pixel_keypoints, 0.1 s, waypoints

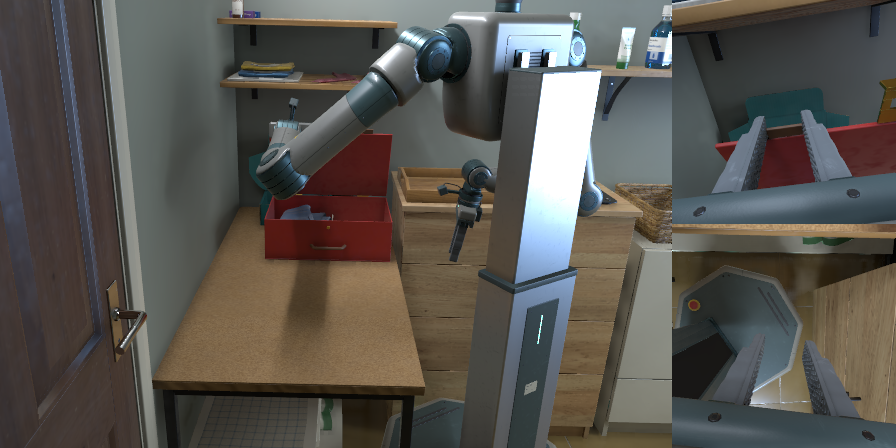R 356 89 1777, -17 90 41, 16 -38 91, 44. L -137 -317 1933, 1 -22 98, 100 3 0, 40. Base. Camera 1548, 2 -94 -34

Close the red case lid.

R626489500616549500615536500 L454370485465365486450366486 B500500500
